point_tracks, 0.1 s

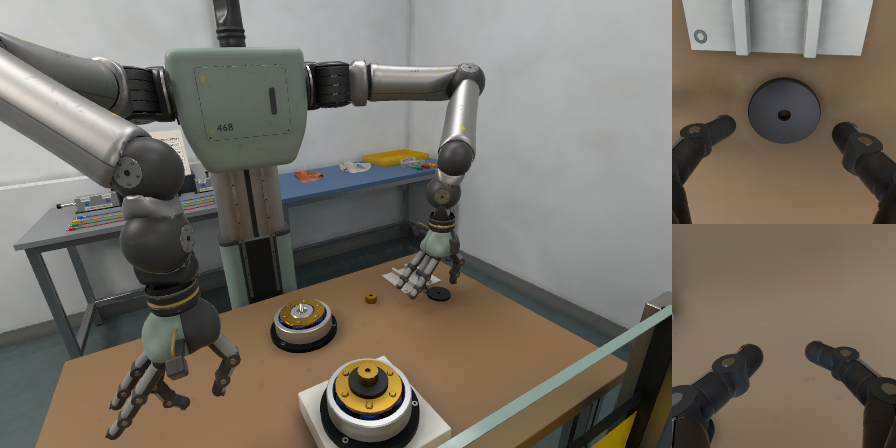R -191 236 480, 7 93 35, -91 20 -37, 29, tips 0 -24 145, 23 100 131, 0 23 146, -23 102 129. L 257 147 856, 7 94 35, 91 -20 36, 68, tips 0 44 145, 23 -102 129, 0 -42 147, -23 -98 133. Base. Camera 494, -6 -93 -36
0: (179.8, 319.9, 0.437)
1: (217.3, 384.6, 0.489)
2: (180.4, 398.0, 0.471)
3: (0.000, -0.024, 0.145)
4: (0.023, 0.100, 0.131)
5: (0.000, 0.023, 0.146)
6: (-0.023, 0.102, 0.129)
10: (439.8, 237.7, 0.814)
11: (451.7, 277.3, 0.872)
12: (423.5, 286.5, 0.840)
13: (0.000, 0.044, 0.145)
14: (0.023, -0.102, 0.129)
15: (0.000, -0.042, 0.147)
16: (-0.023, -0.098, 0.133)
base: (0.000, 0.000, 0.000)

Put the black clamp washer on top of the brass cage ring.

0: (179.7, 320.1, 0.437)
1: (217.3, 384.8, 0.488)
2: (180.2, 398.3, 0.470)
4: (0.023, 0.102, 0.129)
6: (-0.023, 0.102, 0.130)
10: (439.9, 239.0, 0.815)
11: (451.9, 278.5, 0.873)
12: (423.5, 287.8, 0.841)
13: (0.000, 0.044, 0.144)
14: (0.023, -0.102, 0.128)
16: (-0.023, -0.102, 0.129)
